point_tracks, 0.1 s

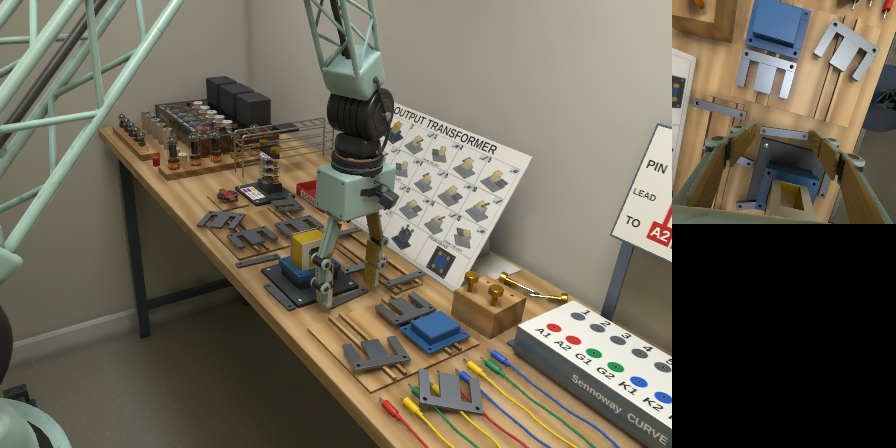R 24 115 1128, -5 90 44, -75 26 -60, 106. Camera 639, 5 -89 -45
0: (351.7, 227.3, 1.075)
1: (371.6, 273.5, 1.166)
2: (322.3, 294.7, 1.090)

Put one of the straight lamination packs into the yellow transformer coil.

0: (350.6, 231.6, 1.077)
1: (371.0, 276.9, 1.169)
2: (321.7, 298.9, 1.093)
